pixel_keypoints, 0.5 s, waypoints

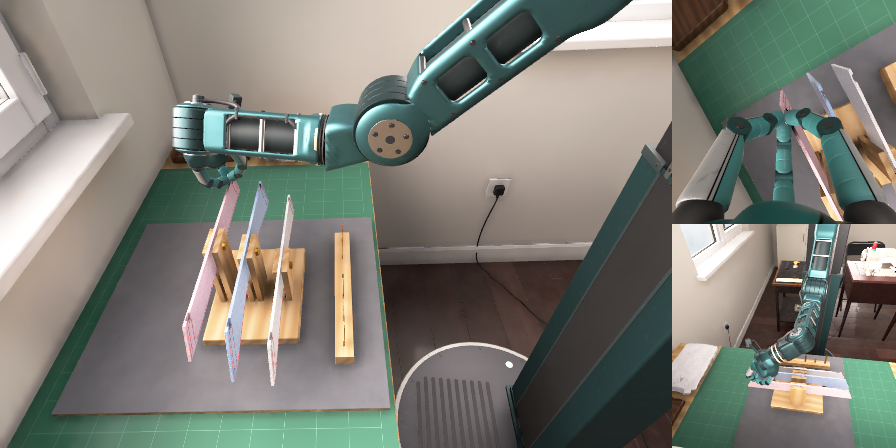R -216 -96 792, 4 38 92, 52 78 -35, 1, tips 0 -8 152, 8 5 153, -7 4 152. Base. Camera 649, -4 -74 -68

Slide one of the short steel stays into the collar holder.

R371365460389414467396432461t500493500i506503500m494504500 B500500500
